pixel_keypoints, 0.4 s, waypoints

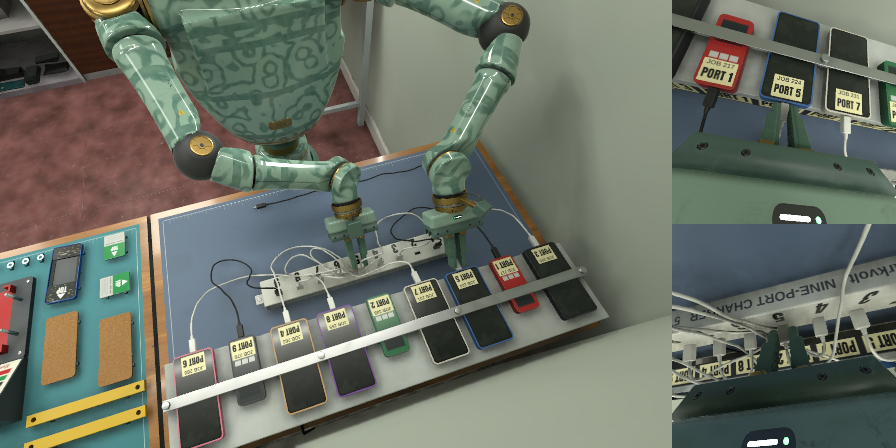R 55 90 830, 22 93 30, 95 -27 13, 15. L 261 78 752, 21 93 31, -96 26 -13, 11. Base. Camera 832, -1 -47 -88

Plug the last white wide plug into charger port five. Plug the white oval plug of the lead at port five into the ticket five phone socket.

R512485497518557499526553497 L613474500615554501622550499 B500500500
